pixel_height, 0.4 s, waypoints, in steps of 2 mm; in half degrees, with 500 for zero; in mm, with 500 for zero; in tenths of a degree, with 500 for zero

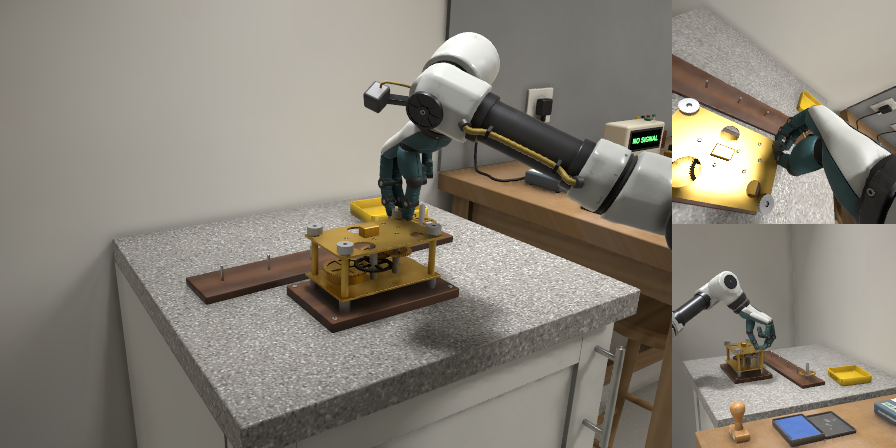R 95 253 806, 1 100 0, -39 1 92, 8, tips 14 35 124, 25 61 126, 6 55 123, -10 40 62, -21 39 56. Base. Camera 1227, 0 32 95, 100 0 0

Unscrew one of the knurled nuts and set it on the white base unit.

R401207487499397501492t503521492i497484494m500494497r500500496l500500497 B500500500
